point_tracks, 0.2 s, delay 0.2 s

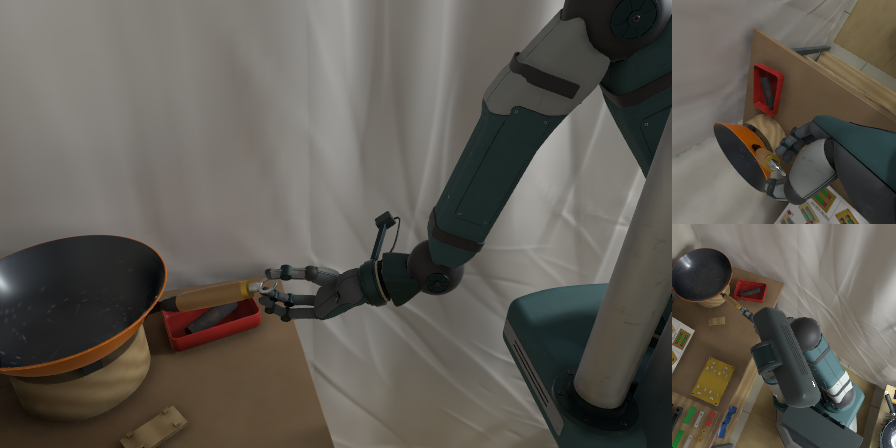R -93 91 744, -97 -18 -15, -24 71 66, 35, tips 15 22 124, 24 72 125, 7 72 125. Base. Camera 1468, 1 -85 -52
0: (350.5, 298.5, 0.763)
1: (273.8, 273.1, 0.726)
2: (267.9, 297.0, 0.762)
3: (0.015, 0.022, 0.124)
4: (0.024, 0.072, 0.125)
5: (0.007, 0.072, 0.125)
base: (0.000, 0.000, 0.000)

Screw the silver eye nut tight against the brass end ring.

0: (347.4, 264.8, 0.786)
1: (275.6, 283.2, 0.721)
2: (268.7, 283.8, 0.774)
3: (0.015, 0.021, 0.125)
